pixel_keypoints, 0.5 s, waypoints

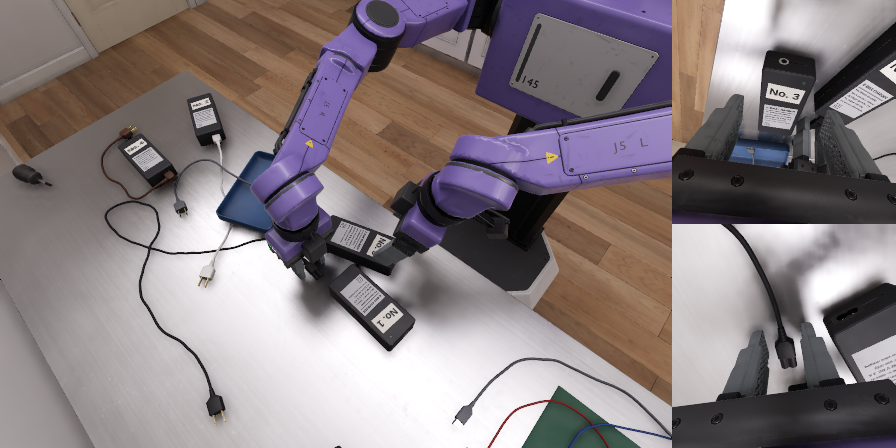R -50 69 650, 6 55 83, 75 -58 33, 34. L 92 18 583, -32 35 88, -44 77 -47, 77. Camera 594, -6 -54 -84

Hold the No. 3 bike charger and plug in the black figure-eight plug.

R460497490466559500475549483 L597475511544555510566484509
